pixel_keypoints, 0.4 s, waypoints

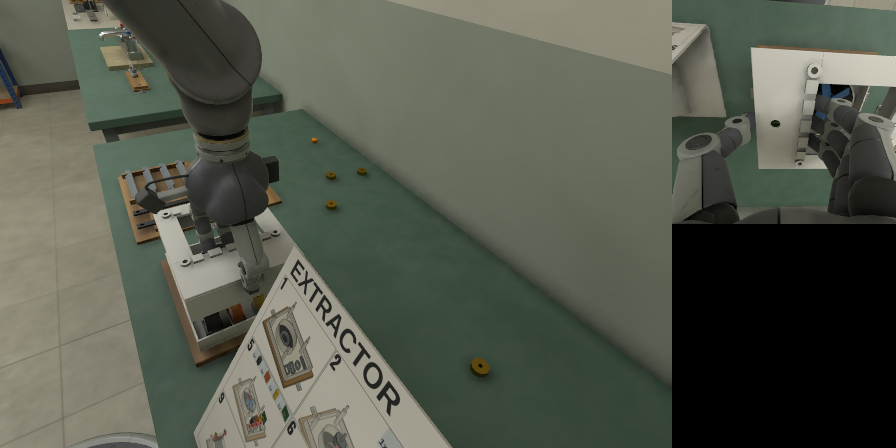R -142 49 535, -7 76 65, -52 -58 63, 68, tips 0 -47 176, 30 44 178, 0 44 178, -30 44 178. Base. Camera 511, 5 -78 -63

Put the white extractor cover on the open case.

R395462517413584526395535507t500521496i500488498m500488498r500488498 B500500500
